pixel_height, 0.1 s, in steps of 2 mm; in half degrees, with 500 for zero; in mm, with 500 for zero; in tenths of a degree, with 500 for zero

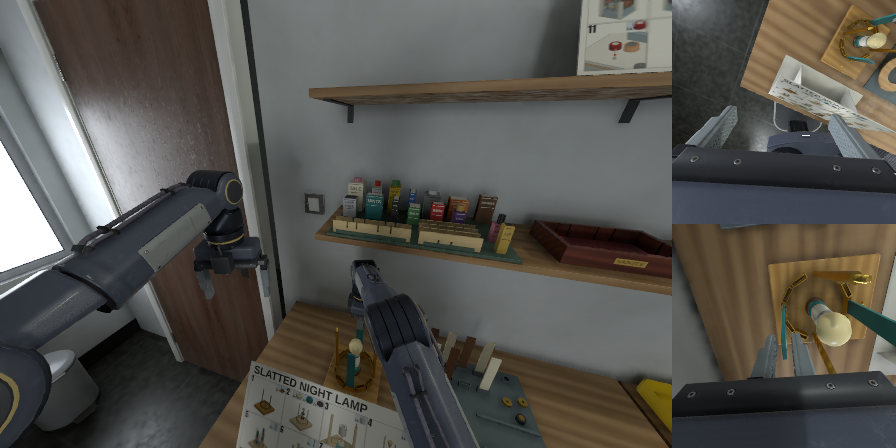R 87 643 574, 0 100 0, -31 0 -95, 17. L -210 331 381, 0 100 0, 100 0 5, 110. Base. Camera 1591, 0 41 91, 100 0 0

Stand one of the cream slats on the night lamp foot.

R360322474500500500499 L238290630500500500500 B500500500
